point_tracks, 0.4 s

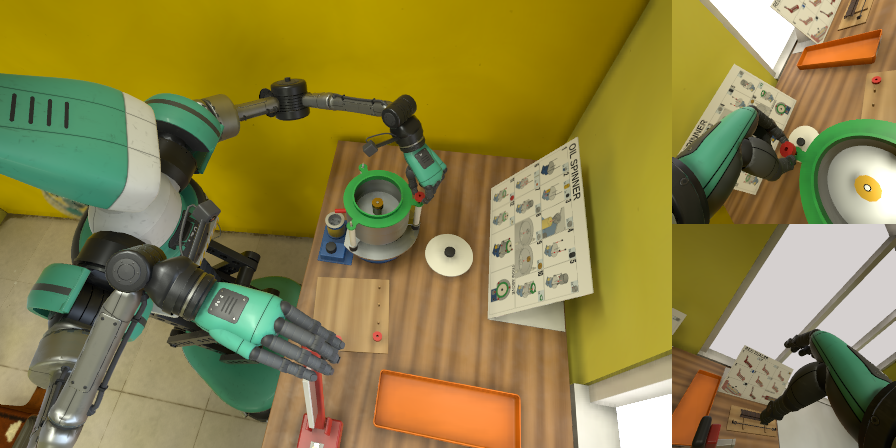R -46 152 563, 53 58 62, 76 1 -65, 96, tips 15 -12 123, 21 106 124, 4 106 125, -13 107 122, -28 104 102. L 206 -71 1041, 8 50 86, -62 -65 43, 9, tips 15 -31 124, 15 -64 126, 7 -45 63, -10 -42 56, -22 -42 51. Base. Camera 1129, -8 -50 -86
0: (239.4, 294.9, 0.488)
1: (271.1, 330.3, 0.600)
2: (333.0, 346.3, 0.525)
3: (0.015, -0.012, 0.123)
4: (0.021, 0.106, 0.124)
5: (0.004, 0.106, 0.125)
6: (-0.013, 0.107, 0.122)
7: (-0.028, 0.104, 0.102)
10: (423.8, 164.0, 0.938)
11: (414.8, 190.6, 1.047)
12: (423.0, 197.8, 1.035)
13: (0.015, -0.031, 0.124)
14: (0.015, -0.064, 0.126)
15: (0.007, -0.045, 0.063)
16: (-0.010, -0.042, 0.056)
17: (-0.022, -0.042, 0.051)
base: (0.000, 0.000, 0.000)

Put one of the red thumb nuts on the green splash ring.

0: (239.3, 294.9, 0.488)
1: (271.0, 330.3, 0.600)
2: (332.9, 346.3, 0.525)
10: (423.5, 166.7, 0.946)
11: (415.8, 193.9, 1.054)
12: (421.5, 198.9, 1.046)
13: (0.016, -0.045, 0.120)
14: (0.017, -0.049, 0.121)
16: (-0.011, -0.042, 0.056)
17: (-0.021, -0.041, 0.051)
